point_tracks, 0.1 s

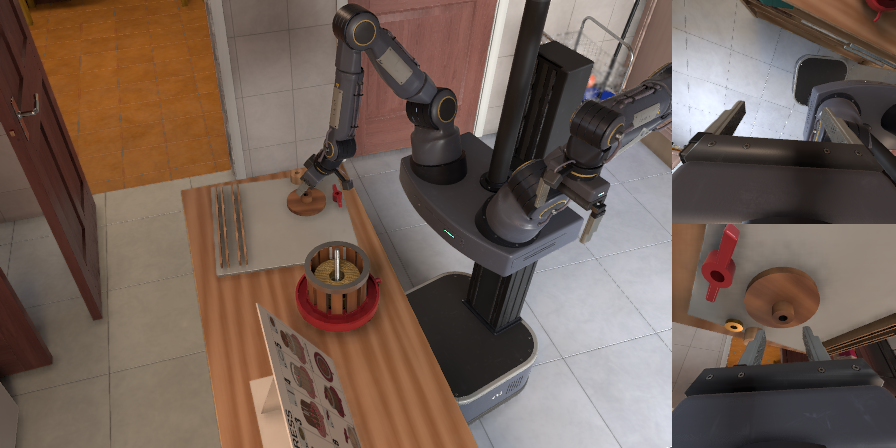R -88 -112 1780, -44 41 80, -55 58 -60, 53. L 450 -11 1202, 0 72 70, -52 -60 61, 110. Base. Camera 1233, 0 -72 -69
0: (322.4, 165.2, 1.684)
1: (312.2, 178.4, 1.802)
2: (297.9, 191.9, 1.758)
10: (578.6, 170.2, 1.118)
11: (538.0, 198.6, 1.241)
12: (587.0, 237.3, 1.162)
base: (0.000, 0.000, 0.000)

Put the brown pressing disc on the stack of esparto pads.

0: (322.5, 167.5, 1.690)
1: (312.4, 180.5, 1.808)
2: (298.1, 194.0, 1.764)
10: (578.8, 170.2, 1.118)
11: (538.1, 198.6, 1.242)
12: (587.1, 237.2, 1.162)
